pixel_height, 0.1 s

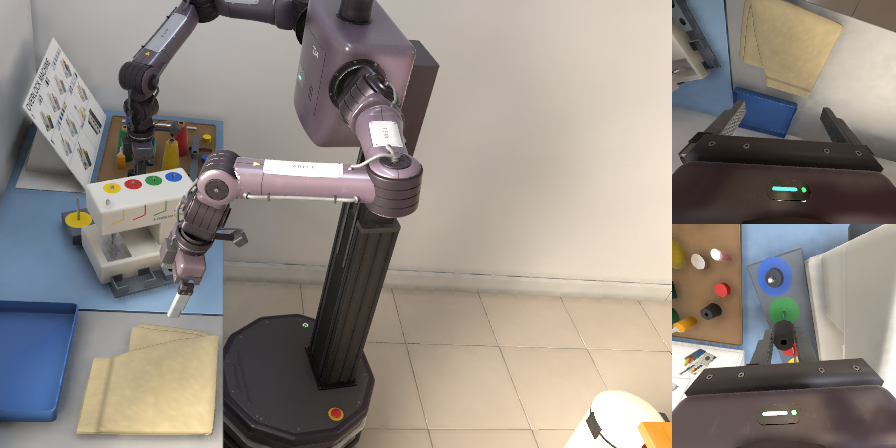R -321 1134 1554, -1 100 0, 37 0 -93, 30. L -140 963 980, -26 97 3, 27 11 -96, 110. Base. Camera 1282, 11 61 79, 98 -18 0

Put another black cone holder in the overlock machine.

R139175145500500499470 L170286319 B500500500
